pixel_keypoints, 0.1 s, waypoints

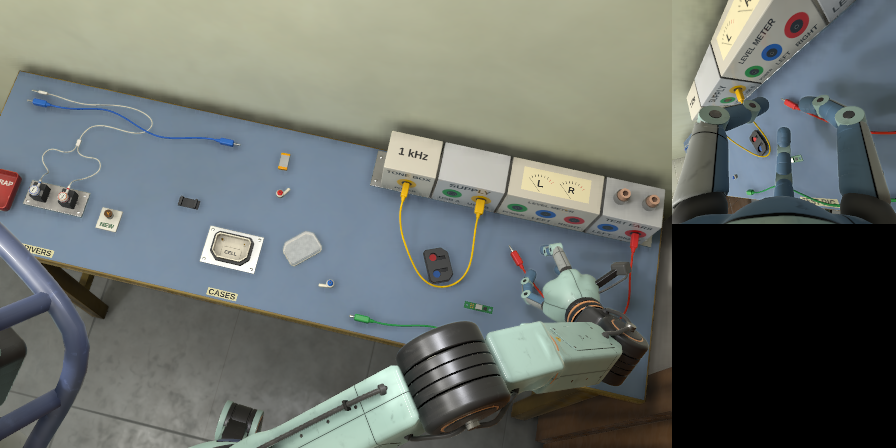R 361 73 1283, -12 -43 90, 13 89 44, 40, tips 0 -28 146, 25 14 147, -24 14 146. Base. Camera 1323, 1 -33 -94

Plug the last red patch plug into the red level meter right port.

R728618517697545516698585514t500500500i500500500m500501500 B500500500
